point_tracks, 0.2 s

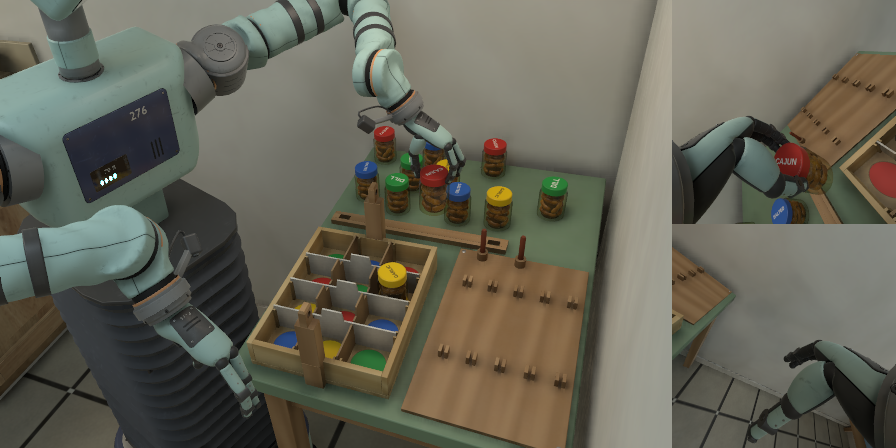R -134 189 728, 9 78 62, 75 36 -56, 81, tips 13 -10 103, 18 89 104, 3 90 105. L 172 -86 1060, 10 78 62, -93 -15 34, 41, tips 13 -11 104, 19 -64 105, 3 -65 105. Base. Camera 1624, -9 -78 -62
0: (200.2, 312.3, 0.654)
1: (196.6, 360.8, 0.756)
2: (251.0, 403.6, 0.700)
3: (0.013, -0.010, 0.103)
4: (0.018, 0.089, 0.104)
5: (0.003, 0.090, 0.105)
10: (433.9, 112.1, 0.986)
11: (416.5, 171.5, 1.071)
12: (451.1, 175.9, 1.050)
13: (0.013, -0.011, 0.104)
14: (0.019, -0.064, 0.105)
15: (0.003, -0.065, 0.105)
base: (0.000, 0.000, 0.000)

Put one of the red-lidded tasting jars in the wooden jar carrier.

0: (199.8, 312.4, 0.653)
1: (196.3, 360.7, 0.756)
2: (250.7, 403.5, 0.700)
10: (412.4, 126.6, 0.964)
11: (400.2, 186.7, 1.046)
12: (426.7, 190.4, 1.030)
13: (0.015, -0.037, 0.098)
14: (0.018, -0.048, 0.101)
15: (0.004, -0.055, 0.102)
